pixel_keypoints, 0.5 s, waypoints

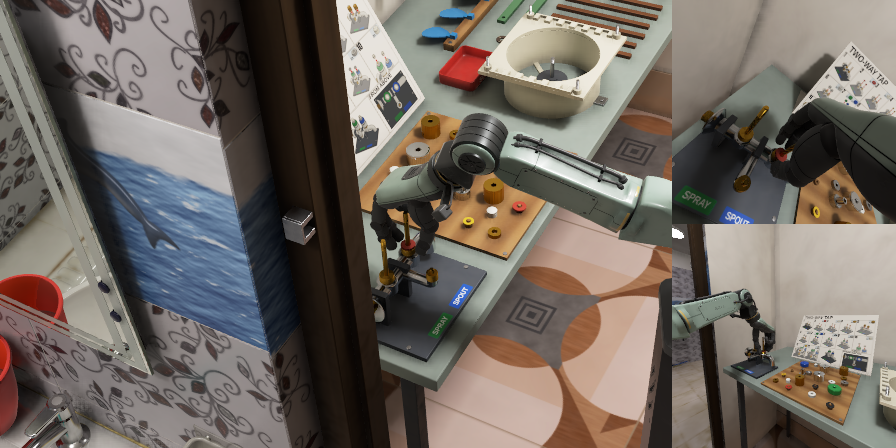R 114 28 1794, 11 72 68, -84 -30 45, 29, tips 19 32 149, 31 80 150, 8 80 150, -13 48 80. Camera 1347, -10 -72 -68

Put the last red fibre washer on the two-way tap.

R565427492584519492555504493t500500500i500501500m500500501r500500500
